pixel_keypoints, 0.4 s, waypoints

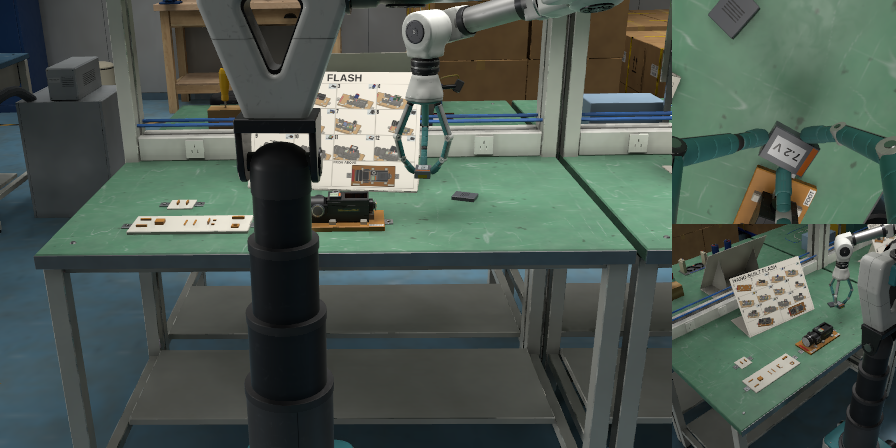R 189 -124 1684, 2 93 35, -16 35 -92, 34, tips 0 -22 199, 22 12 199, -21 12 199. Base. Camera 1398, -2 -93 -35

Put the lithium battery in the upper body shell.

R552337490560416480544420499t500506498i489494497m511495497 B500500500
